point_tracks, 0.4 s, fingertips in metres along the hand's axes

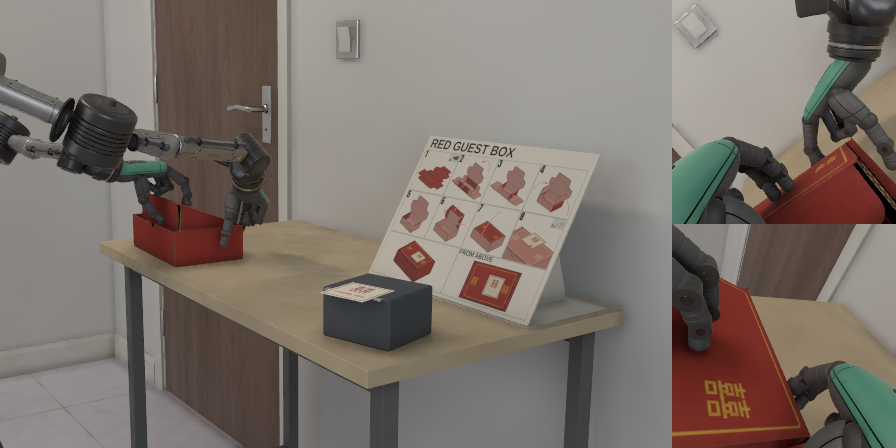R -213 22 1783, -27 93 26, 12 -23 97, 81, tips 15 -1 124, 24 95 125, 6 95 125, -10 40 66, -22 39 60. L -330 -31 1783, 42 81 40, -74 56 -36, 46, tips 15 -16 124, 23 -77 125, 6 -78 125, -10 -40 66, -21 -39 60. Base. Camera 1146, 1 -98 -18
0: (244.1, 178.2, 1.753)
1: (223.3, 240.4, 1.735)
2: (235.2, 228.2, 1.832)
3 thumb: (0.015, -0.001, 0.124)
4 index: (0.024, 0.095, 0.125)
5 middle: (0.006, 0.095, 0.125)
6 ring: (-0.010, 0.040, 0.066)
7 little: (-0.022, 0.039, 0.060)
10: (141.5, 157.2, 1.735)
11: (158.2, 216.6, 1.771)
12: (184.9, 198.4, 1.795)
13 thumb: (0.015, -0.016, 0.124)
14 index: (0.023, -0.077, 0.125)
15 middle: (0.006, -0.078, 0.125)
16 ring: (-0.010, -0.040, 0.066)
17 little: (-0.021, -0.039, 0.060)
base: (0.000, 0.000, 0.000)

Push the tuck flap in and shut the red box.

0: (243.7, 178.4, 1.753)
1: (223.1, 240.5, 1.735)
2: (234.6, 228.5, 1.831)
4 index: (0.025, 0.093, 0.126)
7 little: (-0.021, 0.039, 0.060)
10: (137.9, 161.5, 1.733)
11: (160.9, 217.3, 1.775)
12: (180.2, 202.6, 1.792)
13 thumb: (0.015, -0.023, 0.123)
14 index: (0.023, -0.074, 0.125)
15 middle: (0.006, -0.075, 0.125)
16 ring: (-0.010, -0.040, 0.061)
17 little: (-0.021, -0.039, 0.056)
